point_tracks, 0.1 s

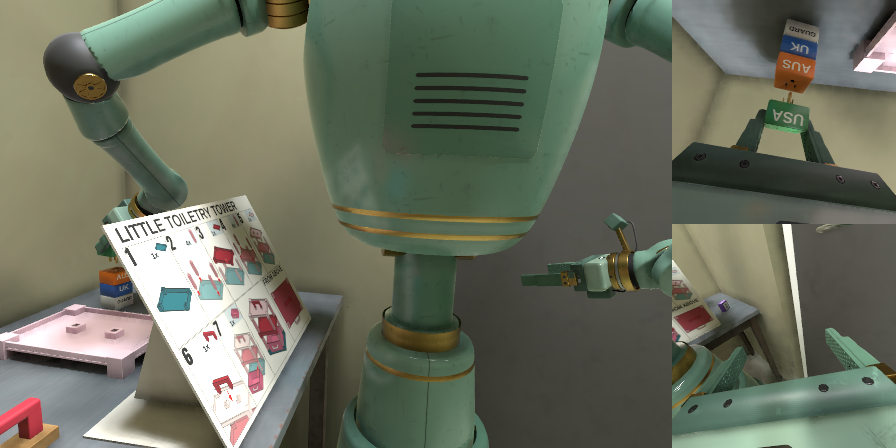R 403 98 786, -63 14 76, 76 -10 65, 110. L -496 46 896, -72 57 39, -39 13 -91, 48. Base. Camera 346, 4 -99 -16
0: (612.4, 270.2, 0.695)
1: (526.4, 279.6, 0.744)
2: (554.7, 267.3, 0.828)
10: (141.2, 212.5, 0.849)
11: (98.3, 246.4, 0.865)
12: (125.5, 241.0, 0.927)
base: (0.000, 0.000, 0.000)

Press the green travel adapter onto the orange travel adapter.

0: (612.5, 270.1, 0.695)
1: (526.5, 279.5, 0.744)
2: (554.8, 267.3, 0.828)
10: (141.0, 212.7, 0.848)
11: (100.4, 246.1, 0.870)
12: (123.6, 241.4, 0.922)
